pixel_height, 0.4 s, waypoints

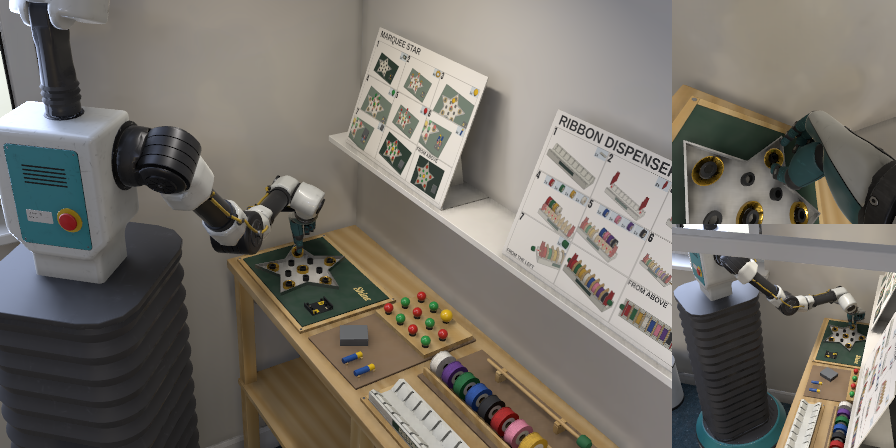R -89 1113 1857, 1 100 3, -20 -3 98, 18, tips 15 24 124, 15 70 125, 7 43 74, -10 40 66, -21 39 60. Base. Camera 1160, 1 49 87, 100 -1 0

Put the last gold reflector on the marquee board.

R296246045525506494506t500496500i500504500m500500500r500500500l501500500 B500500500
